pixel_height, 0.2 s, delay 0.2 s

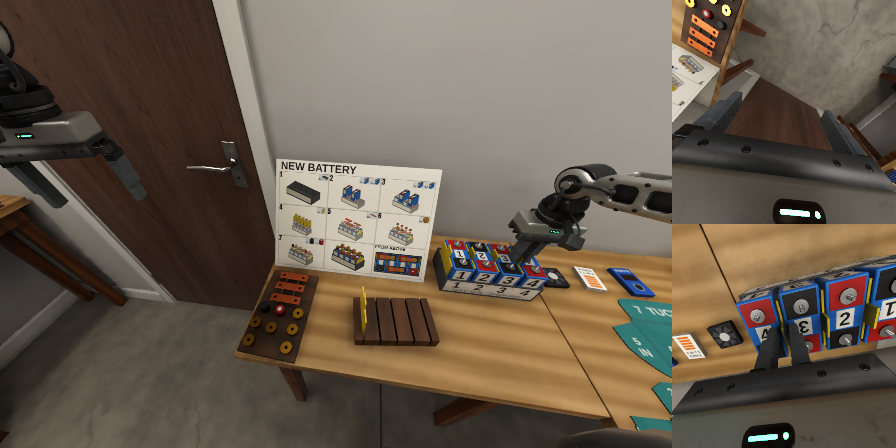R 449 426 351, 0 100 0, -99 0 14, 16. L -393 214 305, 0 100 0, -98 0 -17, 110. Base. Camera 535, 0 67 74, 100 0 0

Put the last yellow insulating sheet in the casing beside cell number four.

R521246148499519500508 B500500500
